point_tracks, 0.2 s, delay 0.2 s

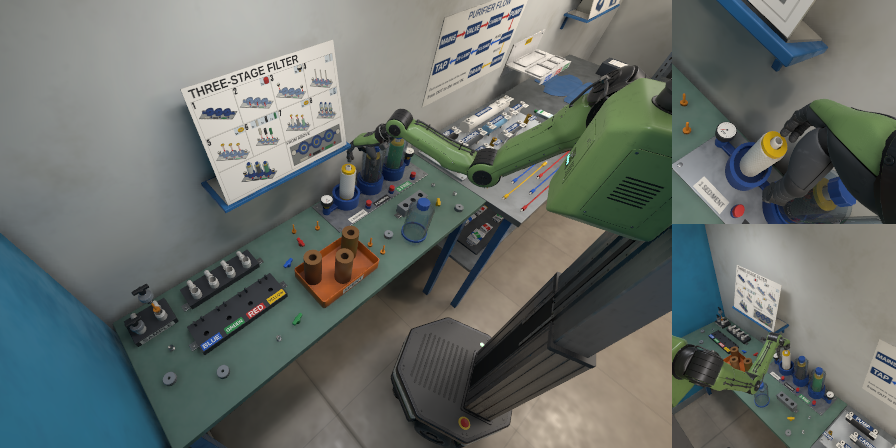R 90 -217 1208, -4 64 77, -82 -45 34, 73, tips 15 3 125, 24 91 125, 6 91 125, -10 41 65. Base. Camera 1010, 3 -64 -77
0: (363.9, 133.0, 1.115)
1: (371.8, 166.8, 1.192)
2: (349.4, 156.5, 1.223)
3: (0.015, 0.003, 0.125)
4: (0.024, 0.091, 0.125)
5: (0.006, 0.091, 0.125)
6: (-0.010, 0.041, 0.065)
base: (0.000, 0.000, 0.000)

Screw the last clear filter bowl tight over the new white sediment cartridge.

0: (393.0, 143.5, 1.077)
1: (399.3, 177.7, 1.154)
2: (375.4, 166.9, 1.185)
3: (0.015, 0.002, 0.125)
4: (0.023, 0.091, 0.125)
6: (-0.010, 0.041, 0.066)
